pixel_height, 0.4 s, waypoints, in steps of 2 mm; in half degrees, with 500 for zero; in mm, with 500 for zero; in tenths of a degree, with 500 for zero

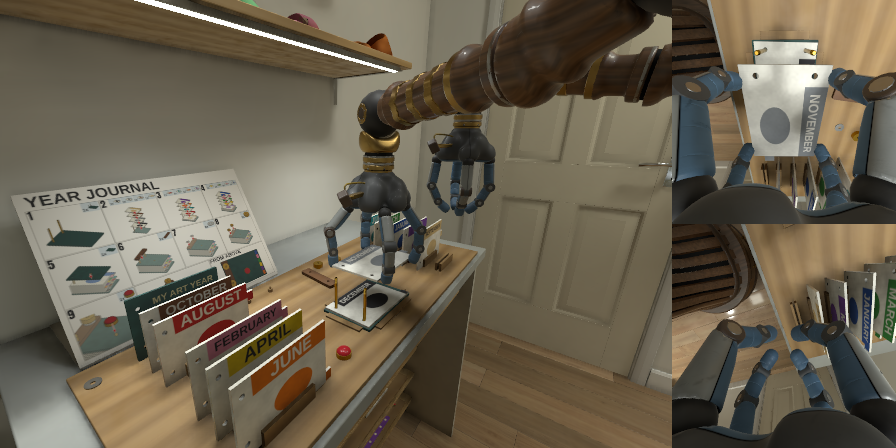R 293 182 724, 0 100 0, 19 0 98, 34, tips 0 -27 179, 26 0 179, 0 27 179, -26 0 179. L 80 259 594, 0 100 -1, -99 0 -12, 148, tips 0 86 179, 81 -1 179, 2 -81 179, -84 1 179. Base. Camera 1168, 0 30 95, 100 1 0

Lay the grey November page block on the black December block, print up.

R457205493500500500501t500500500i500500500m500500500r500500500 L368263450501499500485t500492501i491508500m493512500r511492500 B500500500
